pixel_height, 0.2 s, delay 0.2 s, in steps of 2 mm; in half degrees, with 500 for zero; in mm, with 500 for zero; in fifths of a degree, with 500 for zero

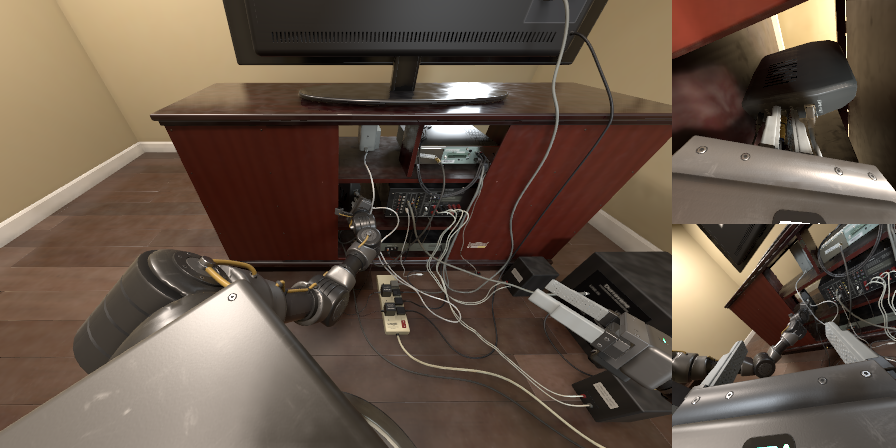R 345 323 197, -51 7 85, 79 43 44, 110. L 83 554 771, -7 22 97, 46 -86 23, 11. Head 45 41. Camera 811, 0 66 75, 100 0 0

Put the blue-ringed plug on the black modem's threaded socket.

R549292244 L354202129495507510489 E501500
